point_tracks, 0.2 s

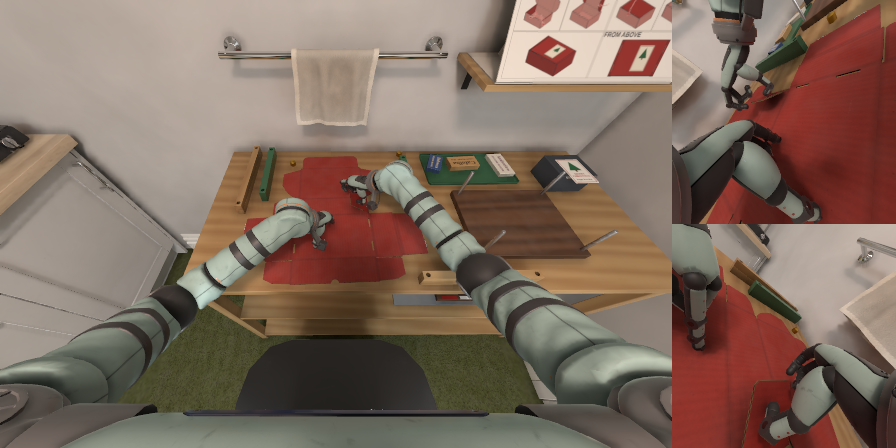R 51 -88 735, -12 47 87, -72 -65 25, 27, tips 14 12 91, 13 66 91, 5 37 62. L -36 29 681, -1 59 81, -51 69 -51, 61, tips 14 10 102, 13 -91 103, 5 -37 63. Base. Head 0 50. Camera 583, 0 -58 -82
0: (358.5, 171.4, 0.630)
1: (355.9, 200.5, 0.729)
2: (345.3, 191.6, 0.740)
3: (0.014, 0.012, 0.091)
4: (0.013, 0.066, 0.091)
5: (0.005, 0.037, 0.062)
10: (321.5, 207.0, 0.584)
11: (315.7, 242.3, 0.661)
12: (330.1, 223.2, 0.702)
13: (0.014, 0.010, 0.102)
14: (0.013, -0.091, 0.103)
15: (0.005, -0.037, 0.063)
base: (0.000, 0.000, 0.000)
head: (0.001, 0.872)

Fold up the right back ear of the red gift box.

0: (355.0, 174.8, 0.641)
1: (352.9, 203.1, 0.740)
2: (342.5, 194.2, 0.752)
3: (0.012, 0.011, 0.091)
5: (0.005, 0.036, 0.063)
10: (321.9, 208.9, 0.590)
11: (316.4, 243.1, 0.668)
12: (330.1, 225.2, 0.707)
13: (0.016, 0.006, 0.103)
14: (0.016, -0.094, 0.101)
15: (0.005, -0.037, 0.062)
